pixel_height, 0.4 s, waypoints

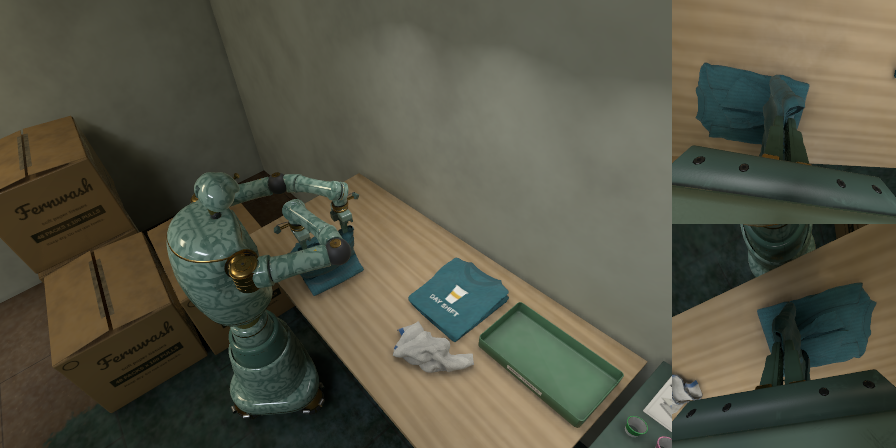R -309 1193 1188, -2 100 0, -45 0 89, 4. L -138 1194 1275, 0 100 0, 45 0 -89, 5. Base. Camera 1428, -10 67 74, 99 14 0

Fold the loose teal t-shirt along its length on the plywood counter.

R300247186500501499501 L338229185501501501499 B500500500
